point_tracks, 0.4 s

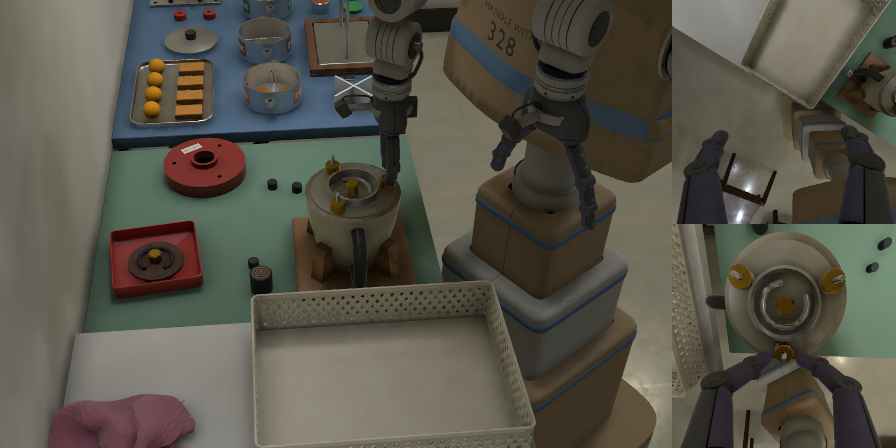R 85 -89 1506, 1 76 65, -9 -65 76, 27, tips 0 -22 146, 0 21 146. L 257 -44 1162, 0 76 65, -63 -51 59, 126, tips 0 75 146, 0 -74 147. Base. Camera 1103, 0 -76 -65
0: (389.9, 105.7, 1.428)
1: (389.3, 176.8, 1.488)
2: (385.6, 159.4, 1.524)
3: (0.000, -0.022, 0.146)
4: (0.000, 0.021, 0.146)
10: (555.2, 107.3, 1.084)
11: (498.1, 160.8, 1.205)
12: (586.8, 217.3, 1.118)
13: (0.000, 0.075, 0.146)
14: (0.000, -0.074, 0.147)
base: (0.000, 0.000, 0.000)

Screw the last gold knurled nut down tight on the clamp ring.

0: (390.2, 105.2, 1.427)
1: (389.2, 174.6, 1.491)
2: (386.3, 160.7, 1.519)
3: (0.000, -0.016, 0.146)
4: (0.000, 0.017, 0.146)
10: (555.4, 107.3, 1.084)
11: (498.2, 160.8, 1.205)
12: (586.8, 217.3, 1.118)
